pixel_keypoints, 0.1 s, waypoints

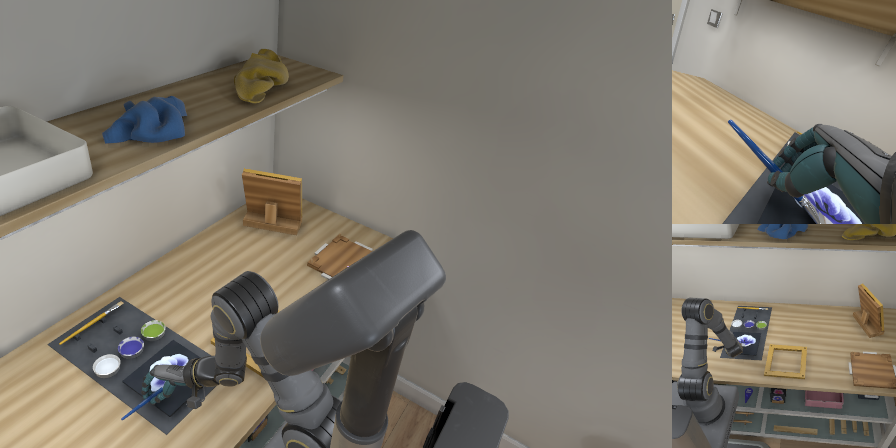R -419 391 1093, -56 77 30, -79 -61 9, 6, tips 13 30 104, 17 48 105, 3 48 105. Base. Camera 1049, 10 -81 -58

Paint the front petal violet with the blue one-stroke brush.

R328707488306758498301748500t500510497i500495498m500496498
